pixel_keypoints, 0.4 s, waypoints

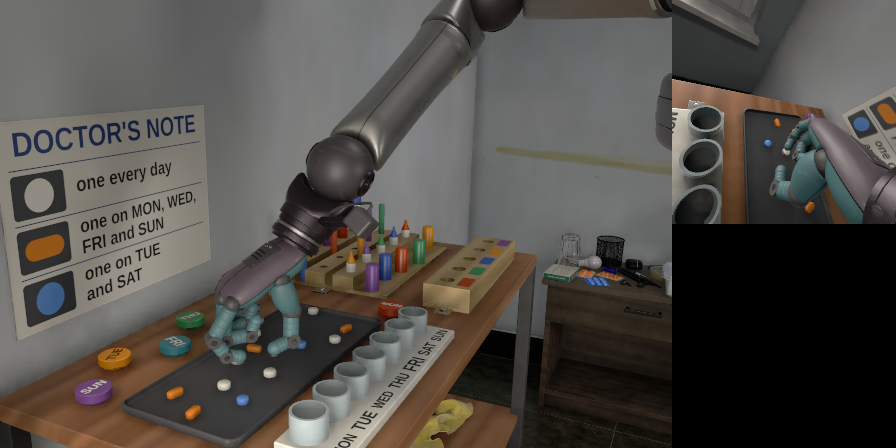R -89 154 725, 0 97 24, -89 11 -44, 14, tips 18 27 107, 18 67 108, 6 43 74, -10 40 66, -21 39 60. Base. Camera 362, 0 -97 -24

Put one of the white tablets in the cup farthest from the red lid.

R385564506405713498371716512t500500500i500500500m500501501r500499501l501500501 B500500500
